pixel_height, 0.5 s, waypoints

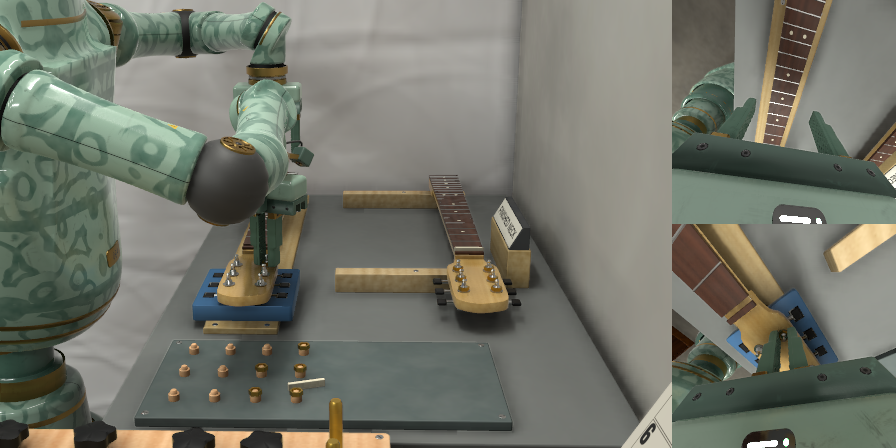R -102 417 1219, 0 100 0, 91 0 -40, 12. L -116 328 1501, 0 100 0, 100 0 -3, 75. Base. Camera 469, 0 29 96, 100 1 0

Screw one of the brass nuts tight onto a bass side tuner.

R266255052500501500515 L269153141499500500500 B500500500
